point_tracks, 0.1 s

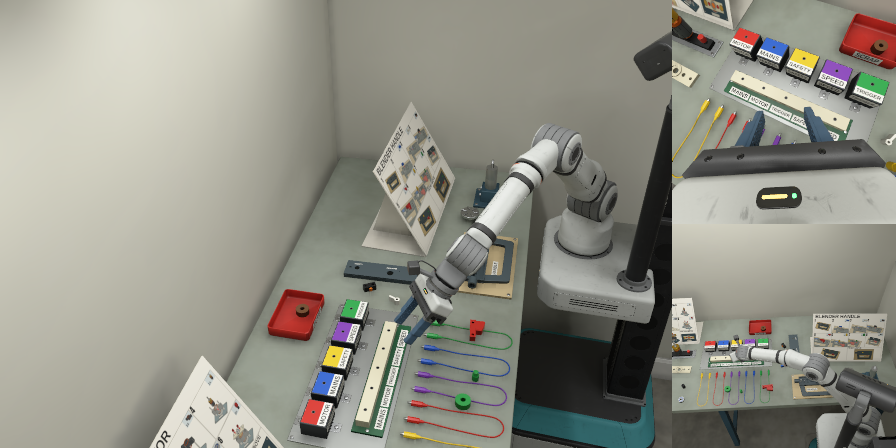R 155 235 1577, -55 75 36, -24 -56 79, 56. Base. Camera 1269, -5 -80 -59
0: (436.5, 289.2, 1.534)
1: (409.9, 339.5, 1.547)
2: (398.9, 316.4, 1.607)
base: (0.000, 0.000, 0.000)

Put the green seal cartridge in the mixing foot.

0: (457.2, 302.1, 1.513)
1: (430.6, 353.4, 1.524)
2: (417.5, 329.7, 1.584)
